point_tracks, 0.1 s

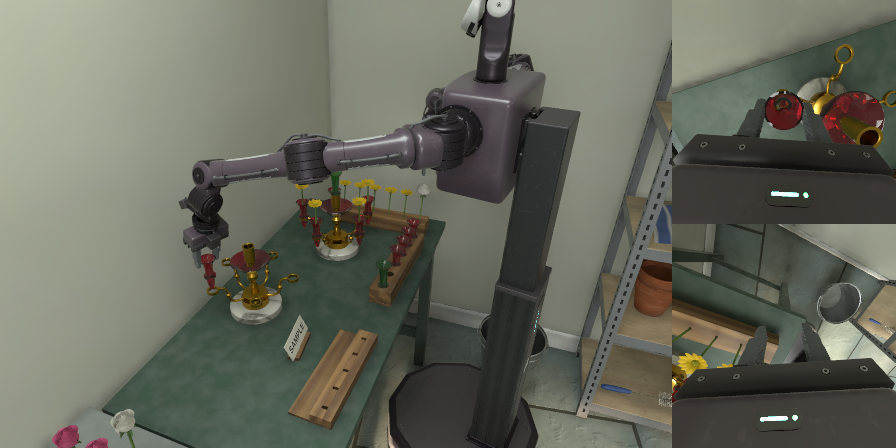R 369 -204 1889, 3 86 51, 100 -7 6, 44. L -357 96 1341, -16 74 65, 71 -37 60, 46. Base. Camera 984, -3 -86 -51
0: (431.9, 141.6, 1.828)
1: (421.5, 171.3, 1.887)
2: (437.7, 170.3, 1.891)
10: (205.2, 225.7, 1.263)
11: (216.0, 252.9, 1.361)
12: (195.3, 262.9, 1.321)
base: (0.000, 0.000, 0.000)

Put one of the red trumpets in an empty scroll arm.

0: (431.8, 141.6, 1.828)
1: (421.5, 171.3, 1.887)
2: (437.7, 170.3, 1.891)
10: (206.7, 231.3, 1.272)
11: (216.9, 258.2, 1.369)
12: (197.3, 267.8, 1.331)
